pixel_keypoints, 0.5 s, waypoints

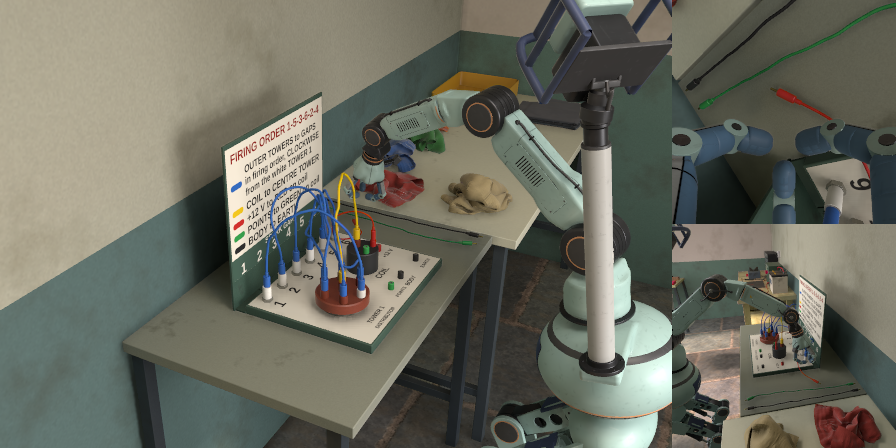R 74 -83 2158, -17 64 75, -3 75 -66, 21, tips 0 -18 133, 16 9 133, -16 9 133. Base. Camera 1048, 0 -89 -47

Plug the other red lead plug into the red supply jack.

R526454520518475523520489530t500500500i500500500m501500500 B500500500
